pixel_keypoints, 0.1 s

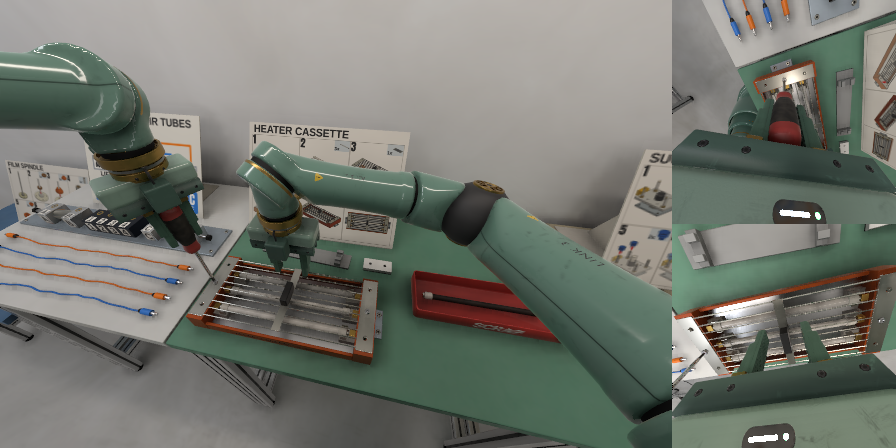R -88 86 451, -1 73 68, 98 13 -12, 46. L -261 16 383, 0 74 68, 67 -50 55, 29. Base. Head -8 43. Camera 472, 0 -73 -68

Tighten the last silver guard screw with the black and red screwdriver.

R446497500 L307422505353511484341519526 B500500500 E501500
